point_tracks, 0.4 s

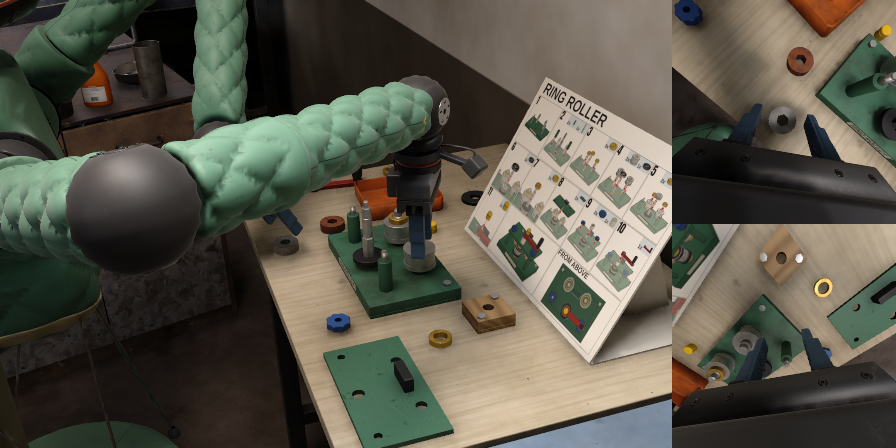R 127 25 1191, 8 88 47, -26 47 -84, 48. L -95 -3 1418, 44 55 71, 70 28 -65, 59. Camera 700, -8 -88 -46
0: (417.9, 165.9, 1.135)
1: (424.1, 228.8, 1.220)
2: (416.5, 251.2, 1.162)
10: (246.2, 181.0, 1.334)
11: (296.2, 227.5, 1.392)
12: (266.7, 214.9, 1.444)

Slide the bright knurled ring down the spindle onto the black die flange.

0: (433.0, 214.1, 1.077)
1: (438.5, 276.9, 1.161)
2: (431.2, 302.8, 1.104)
10: (245.9, 181.9, 1.332)
11: (296.0, 228.5, 1.391)
12: (266.4, 216.0, 1.443)
